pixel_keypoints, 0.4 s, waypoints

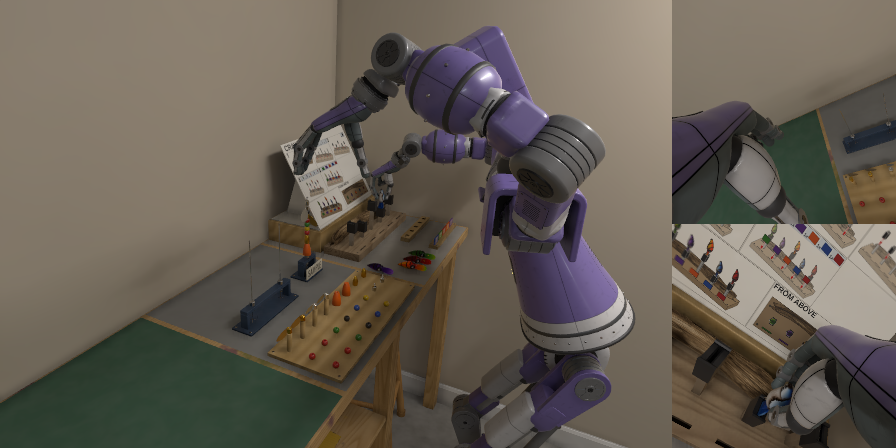R 165 -104 1788, 1 93 38, -88 -17 45, 17, tips 15 29 124, 24 60 125, 6 61 125, -10 43 56. L -4 -100 891, -3 92 38, 98 11 -19, 96, tips 15 12 123, 21 -106 124, 4 -106 125, -13 -107 122. Base. Camera 711, 3 -92 -38

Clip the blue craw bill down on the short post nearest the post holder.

R545409500549457499538455501t500497500i500503500m500504500r500499500 L498317500528421500466412500 B500500500
